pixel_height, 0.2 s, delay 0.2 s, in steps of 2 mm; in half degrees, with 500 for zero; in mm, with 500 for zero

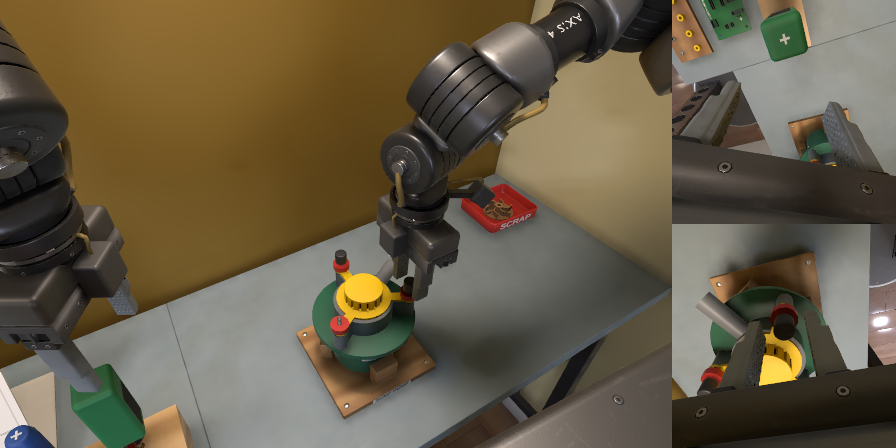R 85 456 410, 0 100 0, 47 0 -88, 36. L -233 339 241, 0 100 0, 3 0 100, 74. Camera 1432, -3 65 76, 100 4 0

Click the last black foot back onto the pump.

R425234510499500500500 L105338547500500500500
